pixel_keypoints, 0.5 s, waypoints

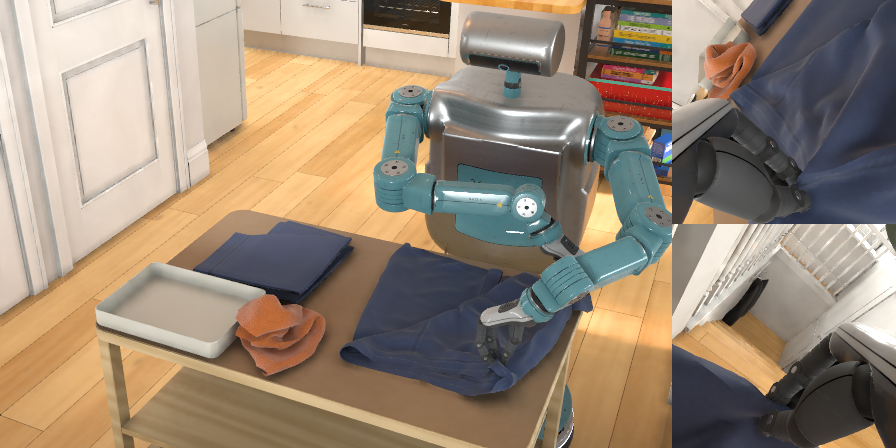R 486 147 1786, 1 88 47, 86 23 -45, 0, tips 15 36 125, 23 50 126, 4 51 125. L 299 248 1600, -3 91 42, 91 20 -37, 1, tips 15 -36 126, 22 -52 126, 4 -51 126. Base. Camera 1829, 0 -88 -47

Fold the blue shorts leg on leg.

R743500485735577484747581481t502518494i498489496m500495498 L677588484672677483663673482t501482494i498510496m500507497 B500500500
